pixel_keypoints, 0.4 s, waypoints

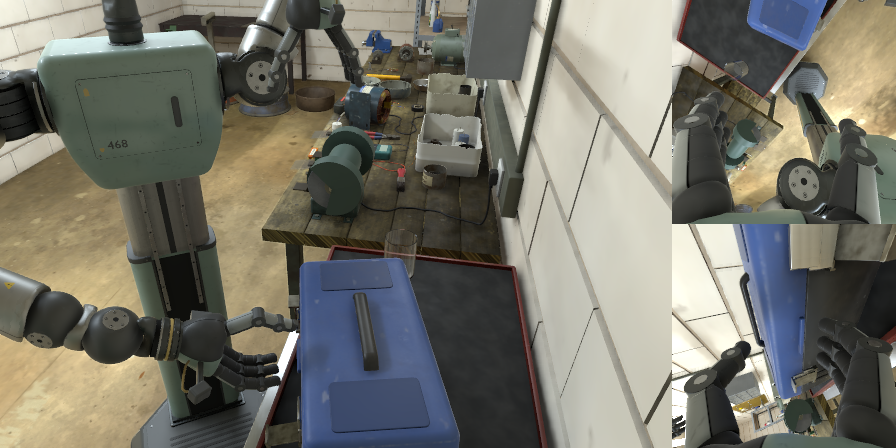R -91 192 746, 92 17 36, -34 81 47, 78, tips 0 -49 145, 23 47 147, 0 47 147, -23 47 147. L -36 -252 839, 0 85 53, -93 19 -32, 126, tips 0 76 145, 23 -74 147, 0 -74 147, -23 -74 147. Camera 1687, 0 -85 -53

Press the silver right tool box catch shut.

R341682520428668500414730498i500500499m500500500r500500500 L476171500437289500516277500
